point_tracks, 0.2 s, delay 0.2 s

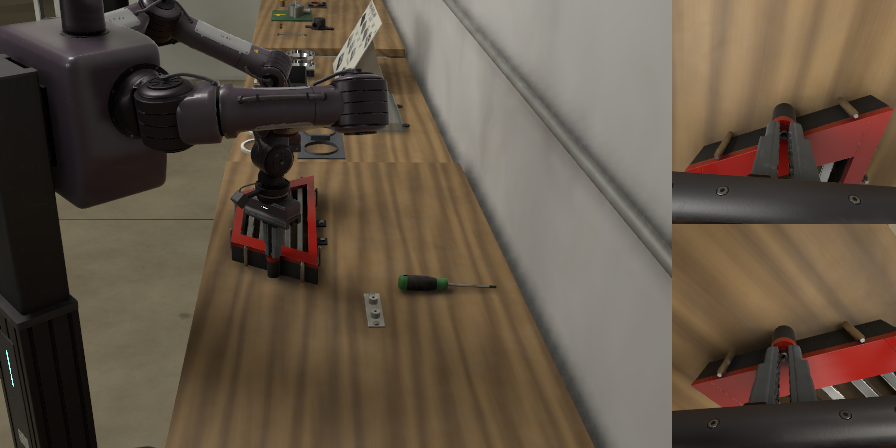R -129 54 1635, -2 89 45, -79 -29 54, 8. L -146 -118 1976, -3 89 45, 99 -4 14, 8. Base. Camera 845, 2 -89 -45
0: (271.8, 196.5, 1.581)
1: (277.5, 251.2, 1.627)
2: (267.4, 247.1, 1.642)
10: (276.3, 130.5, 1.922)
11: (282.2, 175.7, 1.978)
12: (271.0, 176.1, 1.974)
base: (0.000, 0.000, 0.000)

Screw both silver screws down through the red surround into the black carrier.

0: (271.4, 196.3, 1.581)
1: (271.9, 251.3, 1.626)
2: (272.3, 246.7, 1.643)
10: (276.0, 130.6, 1.921)
11: (279.1, 177.3, 1.968)
12: (273.6, 175.0, 1.981)
